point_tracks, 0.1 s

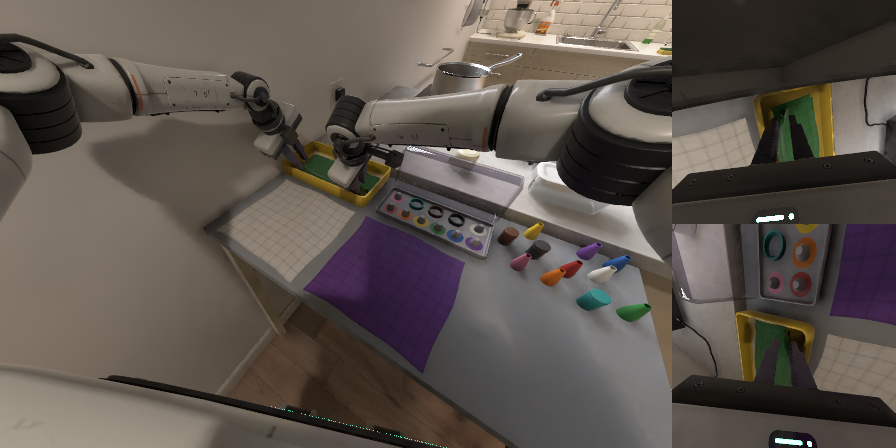R 61 -110 608, 15 20 97, -55 83 -8, 20. L -105 -191 681, 25 26 93, 50 -86 11, 20. Base. Head 10 48. Camera 425, 0 -67 -74
0: (354.1, 162.1, 0.492)
1: (361.3, 176.6, 0.609)
2: (353.3, 188.6, 0.606)
10: (281.7, 135.4, 0.570)
11: (303.7, 154.7, 0.684)
12: (297.1, 165.5, 0.679)
base: (0.000, 0.000, 0.000)
head: (0.175, 0.838)

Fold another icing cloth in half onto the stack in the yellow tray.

0: (353.1, 159.0, 0.479)
1: (360.6, 174.5, 0.597)
2: (352.4, 186.8, 0.593)
10: (279.3, 131.9, 0.557)
11: (302.1, 152.3, 0.671)
12: (295.3, 163.3, 0.667)
